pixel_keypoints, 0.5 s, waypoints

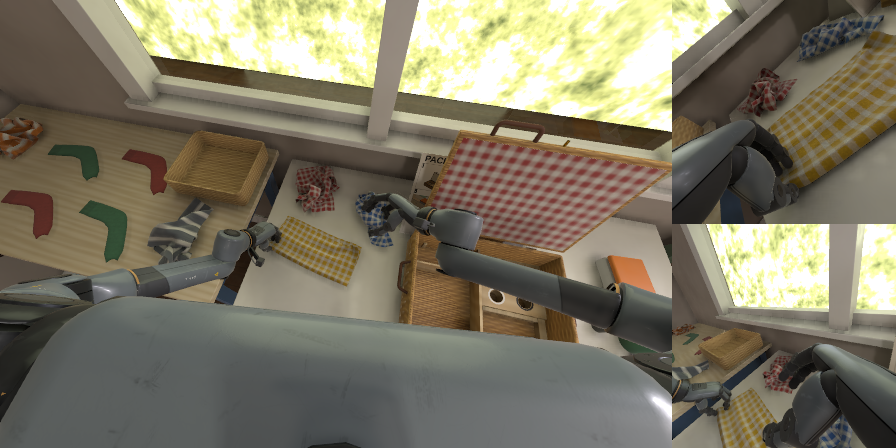R 92 -11 657, -71 40 58, -12 -88 45, 57, tips 17 10 123, 27 84 125, 6 84 125, -13 40 67. L -227 70 890, 0 46 89, -47 78 -41, 19, tips 17 -29 123, 25 -65 124, 6 -65 124, -13 -40 67. Base. Head 6 63. Camera 1602, 0 -46 -89

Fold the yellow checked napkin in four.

R573461500536510503531476498t500500500i500500500m500500500r500500499 L428503503435529506439521500t500493500i500508500m500508500r500500499 B500500500
